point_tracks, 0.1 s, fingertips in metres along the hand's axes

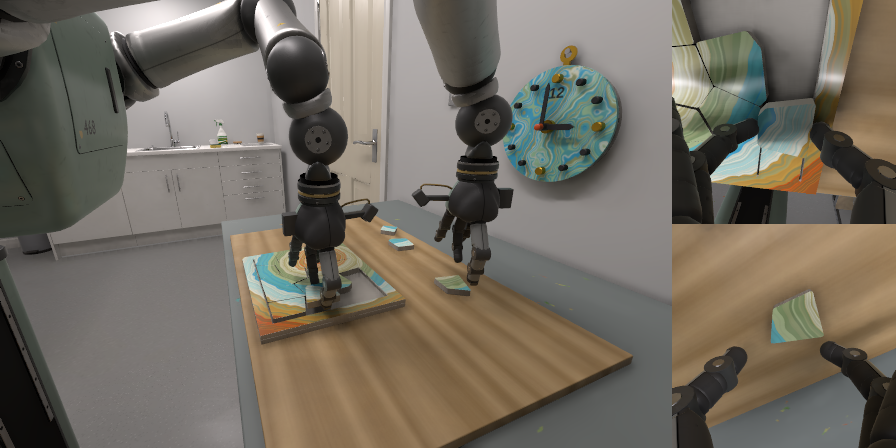R 224 68 525, 2 95 32, 8 -32 94, 60, tips 0 -40 145, 23 101 131, 0 38 147, -23 101 131. L -25 101 484, -1 92 38, 36 36 -86, 40, tips 0 30 145, 23 -91 139, 0 -28 147, -23 -92 138. Base. Camera 305, -2 -95 -31
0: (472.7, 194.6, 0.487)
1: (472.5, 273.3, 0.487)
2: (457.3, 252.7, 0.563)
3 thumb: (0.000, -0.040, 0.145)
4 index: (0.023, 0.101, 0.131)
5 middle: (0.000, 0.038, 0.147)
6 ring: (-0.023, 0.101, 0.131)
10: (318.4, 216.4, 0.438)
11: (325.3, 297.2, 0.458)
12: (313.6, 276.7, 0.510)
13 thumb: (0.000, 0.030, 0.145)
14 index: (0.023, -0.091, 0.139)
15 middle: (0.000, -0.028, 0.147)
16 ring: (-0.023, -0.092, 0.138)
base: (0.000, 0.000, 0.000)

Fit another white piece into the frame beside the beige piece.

0: (472.7, 194.6, 0.487)
1: (472.6, 273.4, 0.487)
2: (457.3, 252.7, 0.563)
3 thumb: (0.000, -0.041, 0.145)
4 index: (0.023, 0.103, 0.129)
6 ring: (-0.023, 0.104, 0.128)
10: (318.5, 218.2, 0.439)
11: (323.7, 296.0, 0.465)
12: (315.0, 280.4, 0.505)
13 thumb: (0.000, 0.027, 0.144)
14 index: (0.023, -0.095, 0.135)
15 middle: (0.000, -0.023, 0.145)
